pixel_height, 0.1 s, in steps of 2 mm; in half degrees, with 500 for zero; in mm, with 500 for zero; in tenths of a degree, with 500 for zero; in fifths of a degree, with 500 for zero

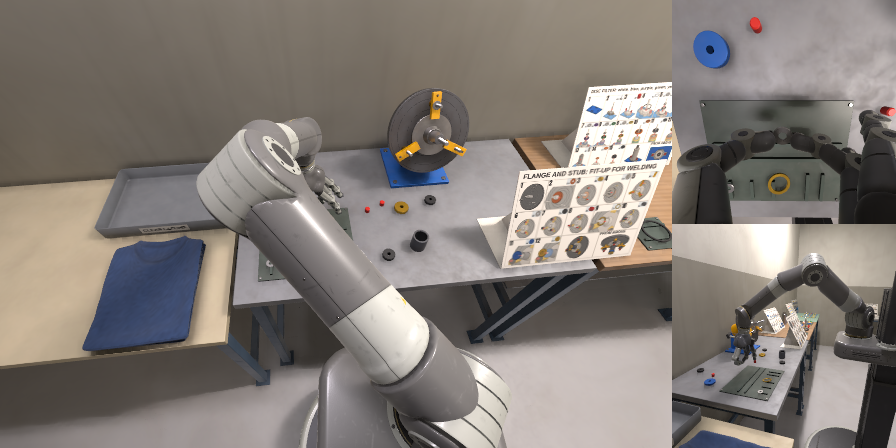R -89 745 627, -2 99 10, 100 1 6, 17, tips 0 -23 158, 30 104 172, 0 18 160, -30 95 176. Base. Head 0 54. Camera 1694, 0 81 59, 100 0 0

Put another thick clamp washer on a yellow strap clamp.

R322195483511527505485t500505498i500496502m500492496r500500500 B500500500
